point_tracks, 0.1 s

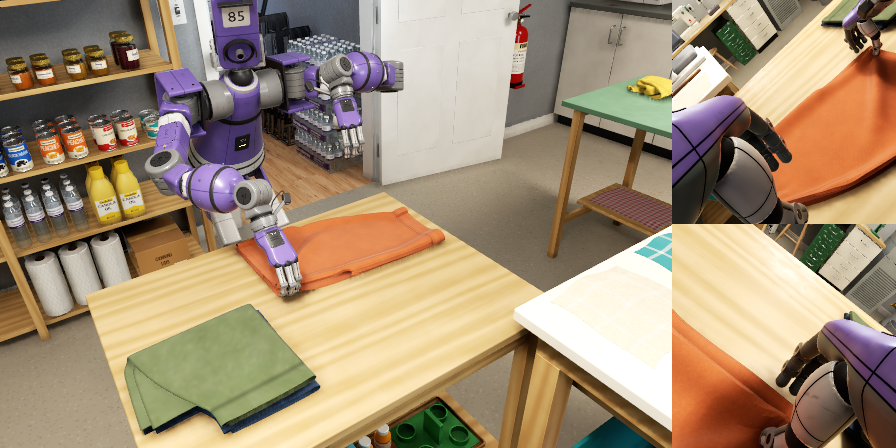R -114 137 1261, 5 86 52, 52 42 -74, 42, tips 15 18 124, 21 75 126, 4 75 125, -13 76 121. L 27 -204 1482, 5 86 51, -29 -48 83, 42, tips 15 -19 124, 21 -75 125, 4 -75 125, -12 -76 122. Base. Camera 1590, -5 -86 -51
0: (281.7, 238.5, 1.199)
1: (280.7, 274.9, 1.284)
2: (292.7, 288.1, 1.238)
3: (0.015, 0.018, 0.124)
4: (0.021, 0.075, 0.126)
5: (0.004, 0.075, 0.125)
6: (-0.013, 0.076, 0.121)
10: (342.9, 107.0, 1.420)
11: (341.4, 145.0, 1.507)
12: (348.3, 153.1, 1.456)
13: (0.015, -0.019, 0.124)
14: (0.021, -0.075, 0.125)
15: (0.004, -0.075, 0.125)
16: (-0.012, -0.076, 0.122)
base: (0.000, 0.000, 0.000)

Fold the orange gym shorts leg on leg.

0: (282.1, 237.1, 1.195)
1: (281.0, 273.8, 1.280)
2: (293.2, 287.0, 1.233)
3: (0.015, 0.018, 0.125)
5: (0.004, 0.076, 0.125)
16: (-0.012, -0.075, 0.122)
